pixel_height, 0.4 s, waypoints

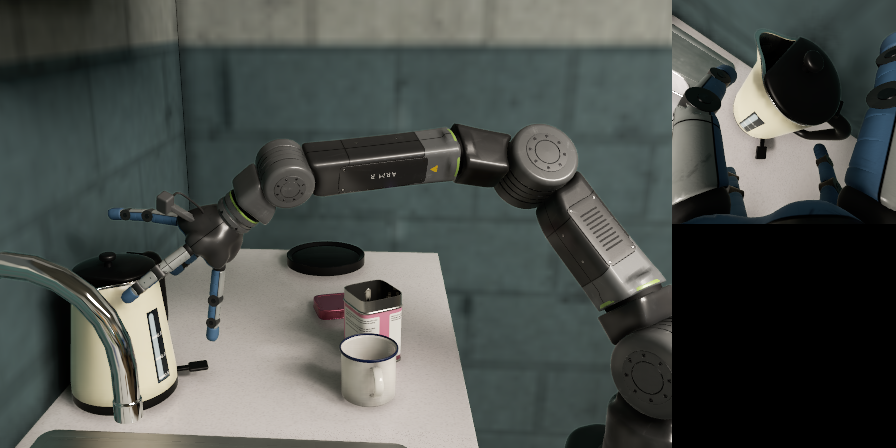R -262 370 930, -76 64 7, 19 12 98, 135, tips 0 -77 149, 113 0 131, 0 74 149, -114 0 130. Camera 555, 0 29 96, 100 0 0

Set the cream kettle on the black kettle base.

R123295156500500500513t500495498i502500498m500509498r500500500
